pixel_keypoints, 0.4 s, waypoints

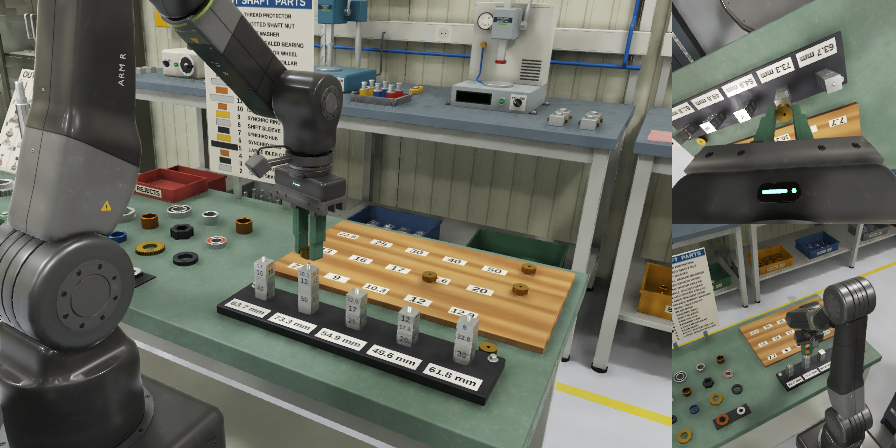R -41 37 878, -3 93 37, -69 -28 67, 23. Base. Camera 468, 2 -93 -37

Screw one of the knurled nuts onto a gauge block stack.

R473433506476548515468542497 B500500500
